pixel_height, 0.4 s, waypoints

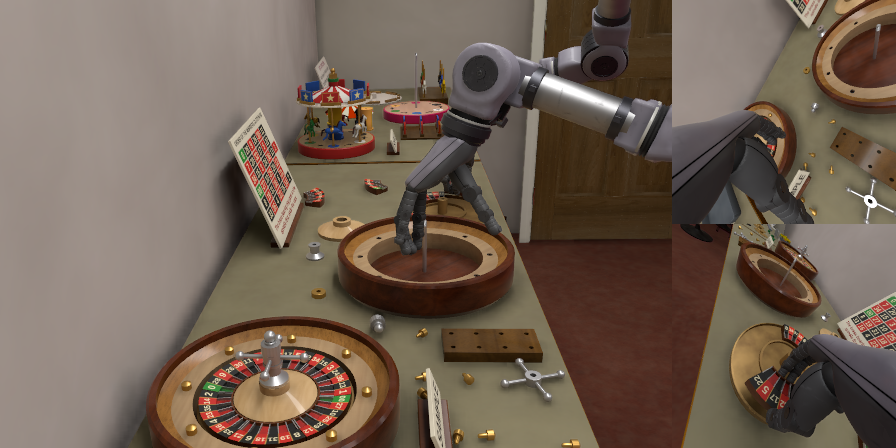R 285 539 1534, 5 100 5, -65 7 -76, 41, tips 15 17 124, 23 73 125, 5 74 125, -12 42 56, -28 40 51. L 144 361 824, 23 93 -30, 87 -33 -36, 96, tips 15 12 123, 26 -105 124, 5 -106 125, -16 -106 122, -40 -102 103. Base. Camera 592, -2 38 93, 100 5 0

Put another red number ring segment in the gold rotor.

R459188044500500500485t501515497i499493498m500491498r500500500l500499501 L451234230t500500500i500500500m500500500 B500500500
